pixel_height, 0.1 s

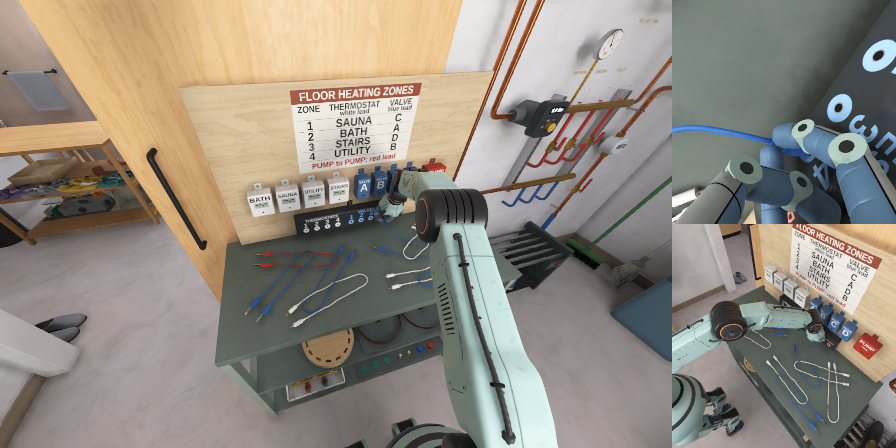R 204 623 738, -10 93 34, -26 -36 90, 17, tips 0 28 100, 10 -7 143, -8 -7 142. Base. Camera 685, 0 66 75, 100 0 0

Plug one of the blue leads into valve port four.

R381216060501500500487t500500499i495512502m504510502 B500500500
